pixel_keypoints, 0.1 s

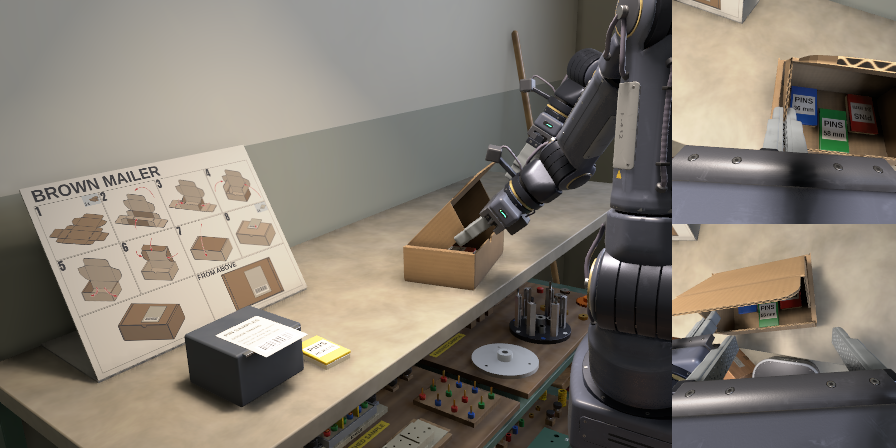R 357 -100 1206, -48 80 36, 47 -11 88, 110. L 230 24 1122, -64 55 53, 43 -31 85, 2. Base. Camera 1297, -5 -96 -28

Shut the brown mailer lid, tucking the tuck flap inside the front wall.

R706307480668393469683399472 L677462500627515502623523498 B500500500
